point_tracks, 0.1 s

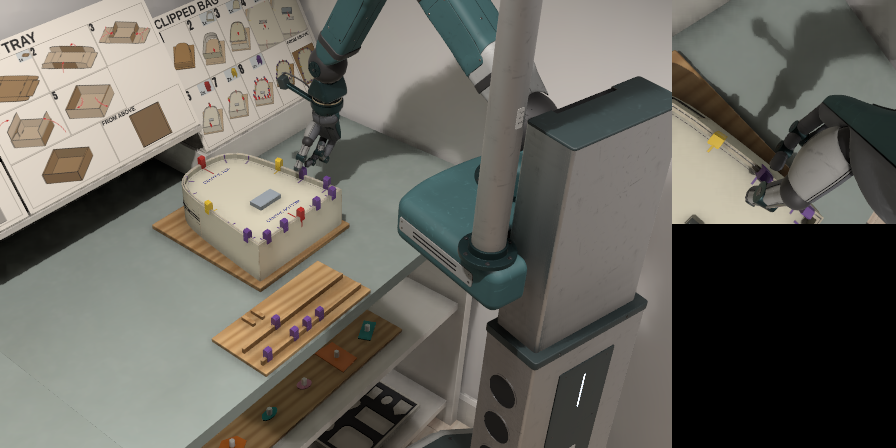R -53 -115 1927, -36 93 10, 44 7 90, 17, tips 21 7 125, 20 38 111, 6 40 64. Base. Camera 1979, 1 -80 -60
0: (330.2, 112.9, 1.915)
1: (305.1, 166.3, 1.910)
2: (313.4, 168.6, 1.943)
3: (0.021, 0.007, 0.125)
4: (0.020, 0.038, 0.111)
5: (0.006, 0.040, 0.064)
base: (0.000, 0.000, 0.000)

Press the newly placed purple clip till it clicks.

0: (327.4, 107.2, 1.902)
1: (302.3, 161.0, 1.898)
2: (310.5, 163.3, 1.930)
3: (0.021, 0.009, 0.125)
